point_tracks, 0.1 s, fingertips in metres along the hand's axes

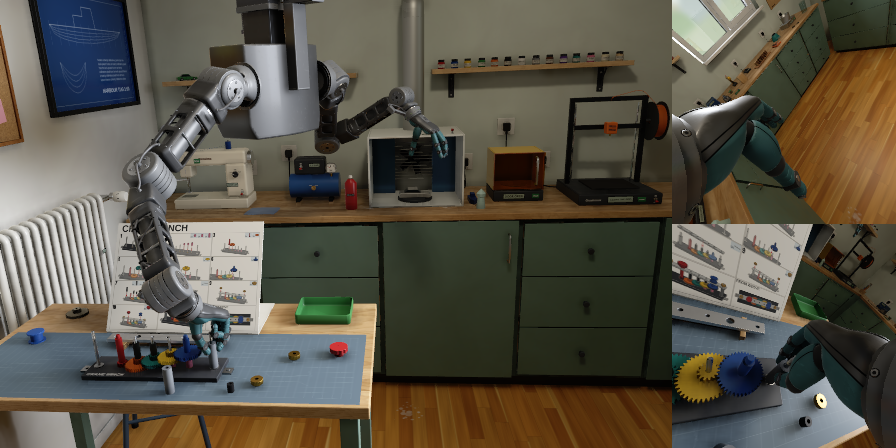R -282 279 1225, 2 94 34, 57 -29 77, 12, tips 15 35 123, 24 63 125, 6 61 124, -10 43 56. L 318 -247 1907, 5 96 28, -81 -13 57, 96, tips 15 12 123, 21 -106 124, 4 -106 125, -13 -107 122. Base. Camera 660, -5 -96 -28
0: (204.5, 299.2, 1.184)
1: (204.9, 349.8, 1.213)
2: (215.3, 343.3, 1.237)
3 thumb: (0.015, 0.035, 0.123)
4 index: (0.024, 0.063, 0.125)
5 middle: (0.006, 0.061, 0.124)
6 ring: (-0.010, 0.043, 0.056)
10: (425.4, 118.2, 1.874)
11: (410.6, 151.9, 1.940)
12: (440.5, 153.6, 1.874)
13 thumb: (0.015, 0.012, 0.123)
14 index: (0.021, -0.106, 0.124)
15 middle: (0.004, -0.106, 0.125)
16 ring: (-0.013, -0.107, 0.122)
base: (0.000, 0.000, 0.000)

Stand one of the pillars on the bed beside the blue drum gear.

0: (204.5, 298.4, 1.184)
1: (204.8, 349.0, 1.213)
2: (215.2, 342.5, 1.237)
3 thumb: (0.015, 0.034, 0.123)
4 index: (0.024, 0.064, 0.125)
5 middle: (0.006, 0.062, 0.124)
6 ring: (-0.010, 0.043, 0.055)
